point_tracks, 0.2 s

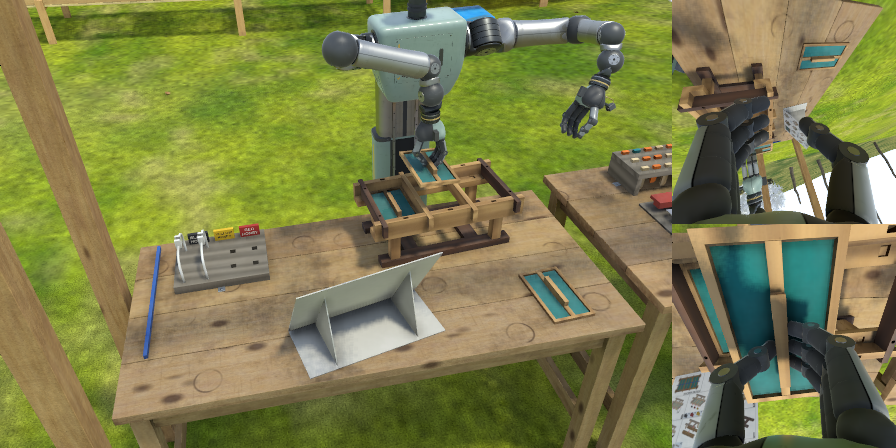R 303 -205 1860, 8 80 59, 97 -20 14, 8, tips 0 -15 144, 23 11 146, 0 10 147, -23 10 146. L 757 -291 1810, -38 91 18, 24 29 -93, 34, tips 0 27 145, 23 -25 146, 0 -25 147, -23 -25 147. Base. Camera 1251, -6 -81 -59
0: (429.2, 126.6, 1.788)
1: (424.5, 160.7, 1.858)
2: (432.5, 159.1, 1.862)
3: (0.000, -0.015, 0.144)
4: (0.023, 0.011, 0.146)
5: (0.000, 0.010, 0.147)
6: (-0.023, 0.010, 0.146)
10: (592.3, 95.0, 1.788)
11: (580.1, 132.2, 1.785)
12: (569.4, 129.7, 1.835)
13: (0.000, 0.027, 0.145)
14: (0.023, -0.025, 0.146)
15: (0.000, -0.025, 0.147)
16: (-0.023, -0.025, 0.147)
base: (0.000, 0.000, 0.000)

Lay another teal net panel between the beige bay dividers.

0: (436.1, 136.4, 1.815)
1: (432.6, 169.5, 1.885)
2: (438.4, 168.3, 1.888)
3: (0.000, 0.012, 0.128)
4: (0.023, -0.005, 0.139)
5: (0.000, -0.007, 0.139)
6: (-0.023, -0.006, 0.139)
10: (592.3, 95.0, 1.788)
11: (580.1, 132.3, 1.785)
12: (569.3, 129.8, 1.835)
